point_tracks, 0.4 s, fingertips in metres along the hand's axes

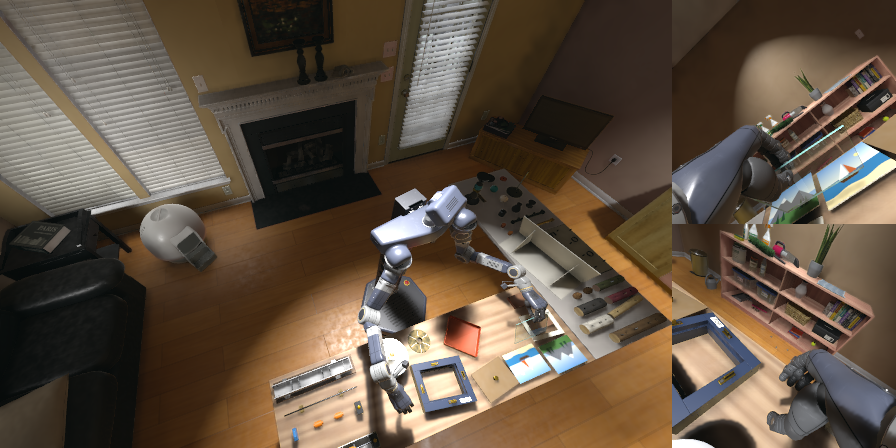R 301 759 1207, 25 48 84, 52 67 -53, 46, tips 15 17 125, 21 77 126, 3 78 126, -13 78 122, -28 80 109. L 984 470 1356, 21 94 26, -18 -22 96, 0, tips 15 -41 122, 23 -54 125, 6 -54 125, -10 -43 56, -22 -42 51. Base. Camera 1587, -3 -61 -79
0: (401.9, 396.4, 1.106)
1: (398.5, 387.4, 1.224)
2: (408.1, 402.4, 1.189)
3 thumb: (0.015, 0.017, 0.125)
4 index: (0.021, 0.077, 0.126)
5 middle: (0.003, 0.078, 0.126)
6 ring: (-0.013, 0.078, 0.122)
7 little: (-0.028, 0.080, 0.109)
10: (532.8, 296.7, 1.325)
11: (531.6, 316.7, 1.365)
12: (535.2, 318.9, 1.346)
13 thumb: (0.015, -0.041, 0.122)
14 index: (0.023, -0.054, 0.125)
15 middle: (0.006, -0.054, 0.125)
16 ring: (-0.010, -0.043, 0.056)
17 little: (-0.022, -0.042, 0.051)
base: (0.000, 0.000, 0.000)

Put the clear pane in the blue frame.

0: (401.7, 396.4, 1.106)
1: (398.3, 387.4, 1.225)
2: (408.0, 402.4, 1.189)
4 index: (0.021, 0.077, 0.125)
5 middle: (0.004, 0.078, 0.126)
10: (524.1, 310.1, 1.280)
11: (522.4, 329.9, 1.324)
12: (525.9, 332.5, 1.305)
13 thumb: (0.016, -0.053, 0.118)
14 index: (0.021, -0.045, 0.121)
15 middle: (0.005, -0.045, 0.120)
16 ring: (-0.010, -0.044, 0.056)
17 little: (-0.021, -0.042, 0.051)
